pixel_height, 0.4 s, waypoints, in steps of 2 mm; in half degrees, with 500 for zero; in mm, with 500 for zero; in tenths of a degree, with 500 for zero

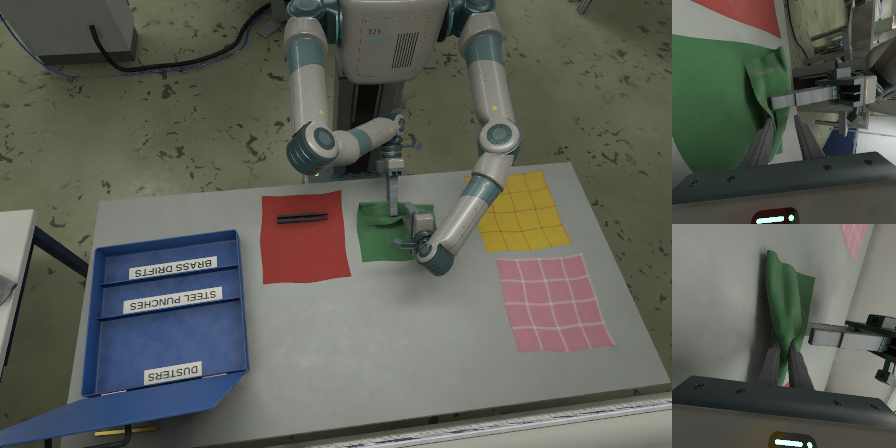R 217 1116 616, 9 67 -74, 8 -74 -67, 14. L 256 1086 595, -9 58 81, -7 -82 57, 38. Base. Camera 2045, 3 89 45, 100 -4 0

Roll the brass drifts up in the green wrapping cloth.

R392209465500500500496 L423210494486500499500
